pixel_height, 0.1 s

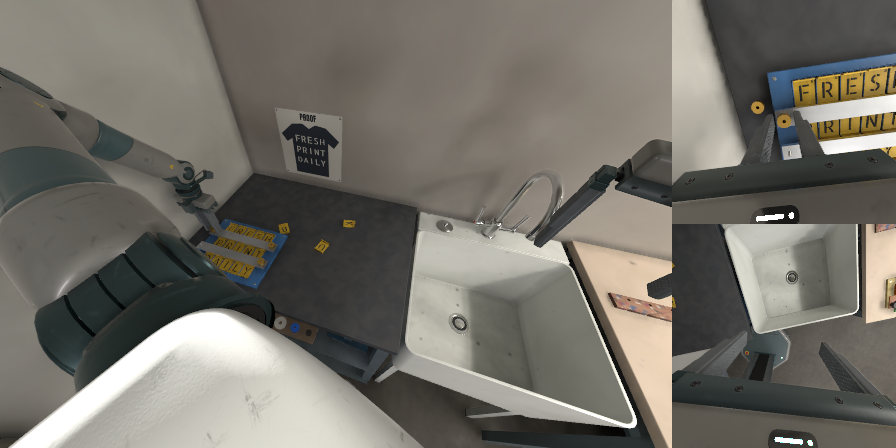R 392 289 183, 0 100 0, 78 0 -63, 128. L -476 658 566, 1 100 0, 95 -1 -31, 34. Base. Head 39 48. Camera 705, 0 75 66, 100 0 0

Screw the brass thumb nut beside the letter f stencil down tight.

R596260416 L212227047501475500500 B500500500
